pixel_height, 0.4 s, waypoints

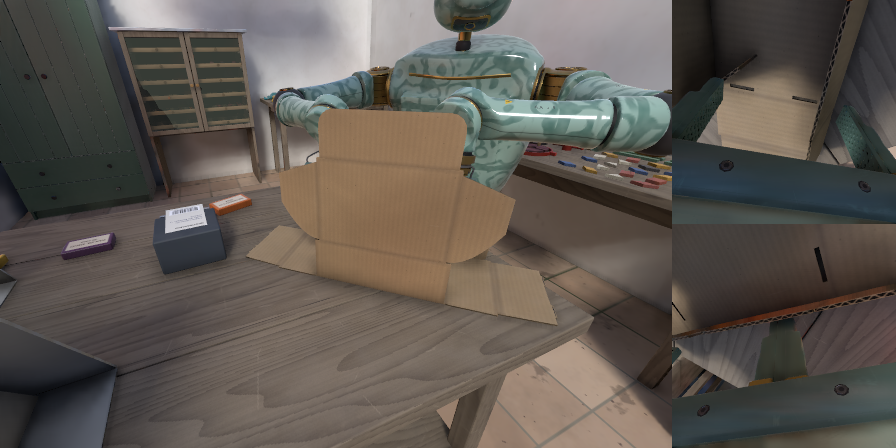R 41 301 588, 29 95 -16, -83 33 45, 0. L 186 292 483, -8 98 -16, 43 18 89, 104. Base. Camera 365, -1 48 88, 100 1 0

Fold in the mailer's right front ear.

R330217061499499500500 L436239062504501498499 B500500500
